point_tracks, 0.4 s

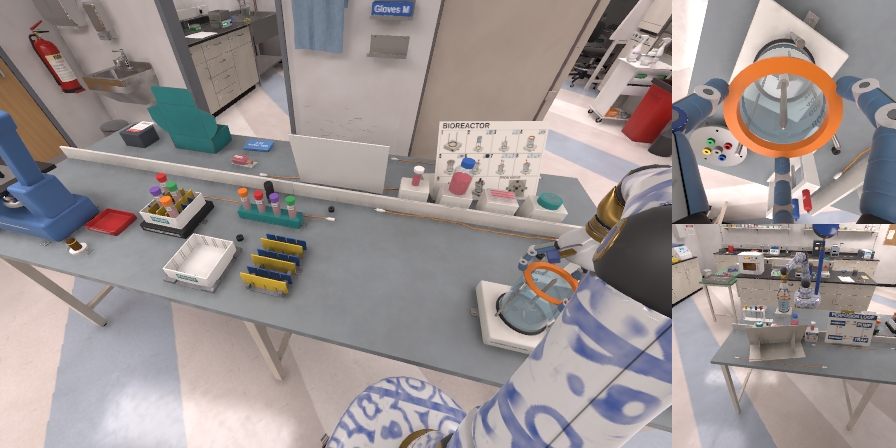R 482 125 578, -1 71 70, 25 -68 69, 106, tips 0 -63 147, 54 28 147, -52 28 147. Base. Head 14 45. Camera 695, 0 -71 -71
0: (591.6, 244.1, 0.494)
1: (564.0, 305.4, 0.535)
2: (545.1, 257.7, 0.622)
3: (0.000, -0.063, 0.147)
4: (0.054, 0.028, 0.147)
5: (-0.052, 0.028, 0.147)
base: (0.000, 0.000, 0.000)
head: (0.247, 0.786)

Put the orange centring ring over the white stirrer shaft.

0: (587.9, 247.6, 0.501)
1: (559.6, 304.6, 0.547)
2: (543.6, 262.8, 0.623)
3: (0.000, -0.054, 0.147)
4: (0.043, 0.019, 0.147)
5: (-0.041, 0.020, 0.147)
